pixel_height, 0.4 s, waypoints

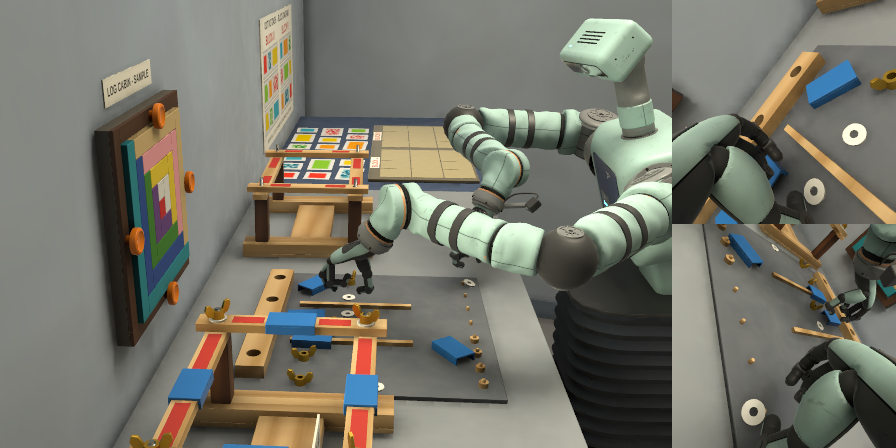R 258 576 1383, 0 100 0, -81 0 -58, 21, tips 14 16 90, 14 62 91, 5 37 62. L 18 577 1258, 1 100 0, 97 0 -25, 21, tips 13 -16 90, 14 -63 91, 5 -37 62. Base. Camera 625, 0 33 94, 100 0 0

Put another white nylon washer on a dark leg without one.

R467285006500500500501t500500500i500500500m500500500 L345315005500499501501t500500500i500500500m500500500 B500500500
